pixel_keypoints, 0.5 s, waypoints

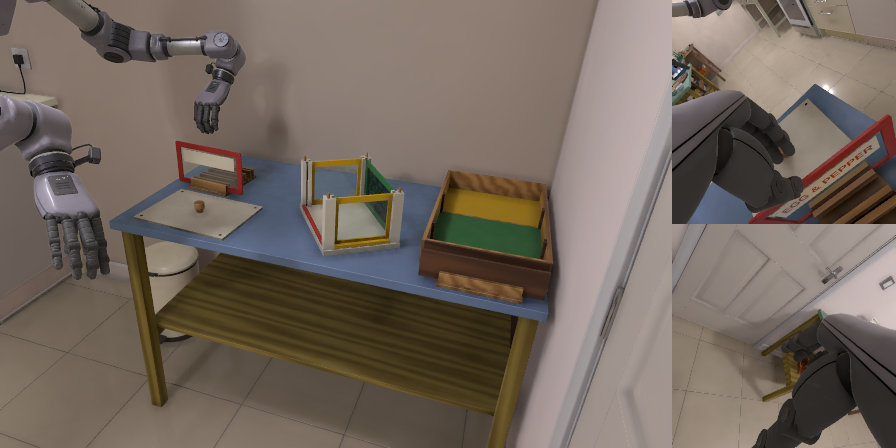R -410 54 833, -8 96 28, 72 25 -65, 96, tips 15 -12 123, 26 105 124, 5 106 125, -16 106 122, -40 102 103. L -379 -288 1536, -3 89 46, 49 -39 78, 22, tips 15 -28 124, 22 -66 126, 5 -66 125, -12 -66 121, -32 -67 109. Base. Camera 673, 4 -89 -46

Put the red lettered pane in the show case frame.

R243440500 L369325517375382514368386519t501493499i500504499m500502500r500503500l501504500 B500500500
